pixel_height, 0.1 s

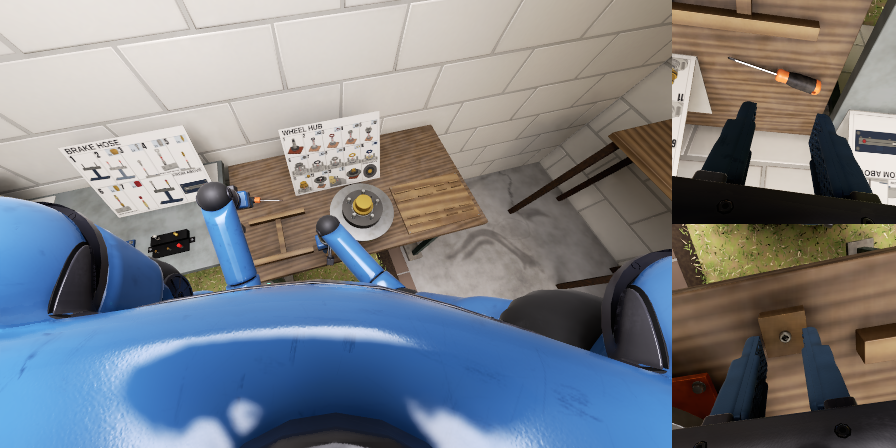R -25 876 275, 0 100 0, -97 0 -25, 31. L -319 671 365, -12 91 40, -98 -4 -20, 44. Base. Camera 917, 0 92 40, 100 0 0

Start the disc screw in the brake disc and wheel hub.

R329249024500499500500 L241204246 B500500500
